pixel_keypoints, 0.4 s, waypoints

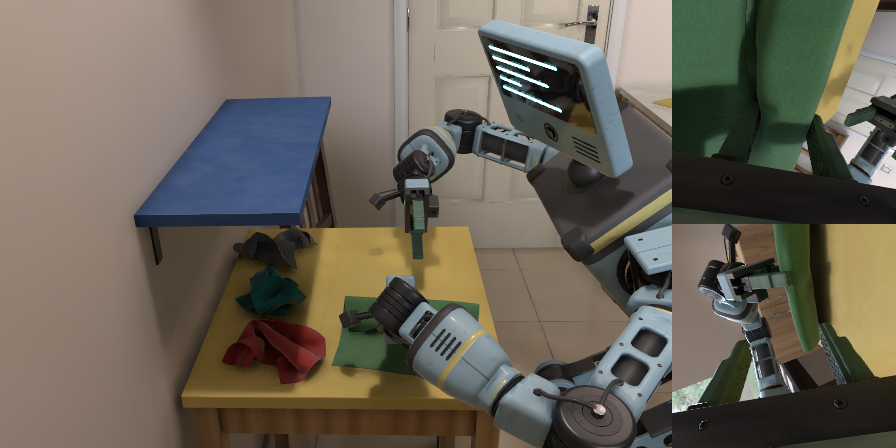R 161 32 1282, -4 71 -70, 6 70 71, 66. L 118 159 1191, 11 16 98, 4 -99 16, 44. Base. Camera 715, -5 -90 -44

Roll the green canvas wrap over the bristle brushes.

R578471492582503487581553483 L564644487564596483564643496
